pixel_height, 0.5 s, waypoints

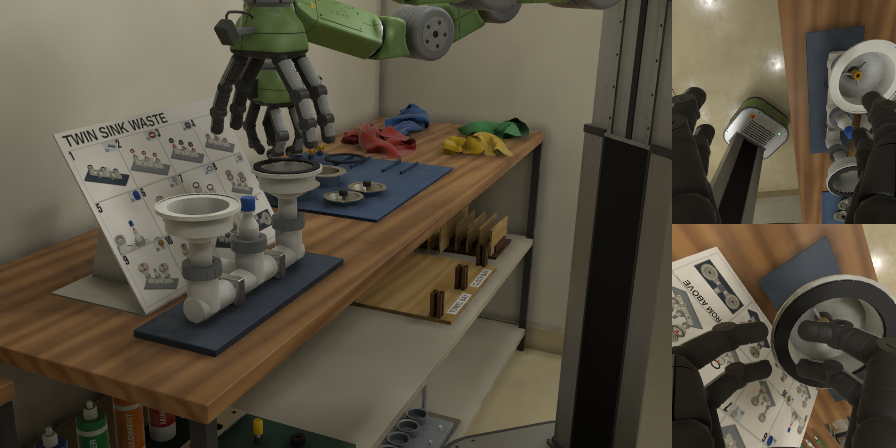R -103 296 1306, 0 100 0, 56 0 -83, 21, tips 18 -19 130, 18 18 130, -18 18 131, -18 -19 130. L -80 184 965, 0 100 0, -83 0 56, 126, tips 18 74 147, 18 -74 147, -18 -74 147, -18 74 147. Base. Camera 492, 0 31 95, 100 0 0

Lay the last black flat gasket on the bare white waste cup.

R290138202500511499502t500499500i500502500m500502500r500499500 L271127309500500500500 B500500500
